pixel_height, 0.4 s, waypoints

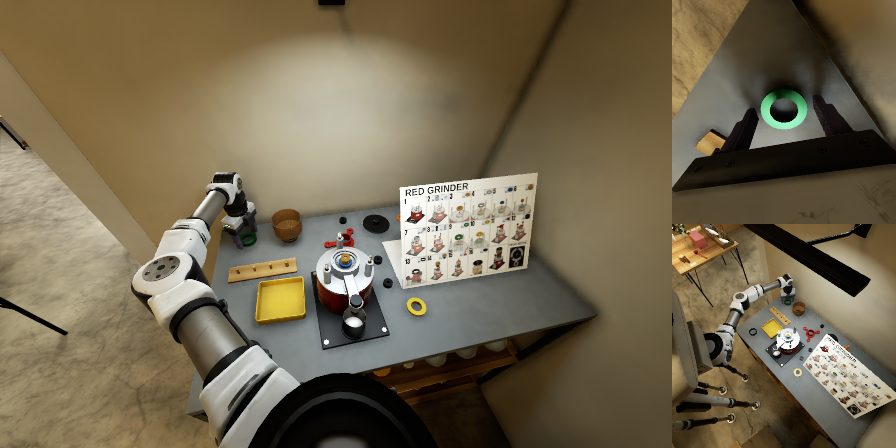R -313 612 574, 0 100 0, 33 1 95, 77. Base. Head 4 44. Camera 632, 0 69 72, 100 0 0

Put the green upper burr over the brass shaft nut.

R246236023500500500471 B500500500
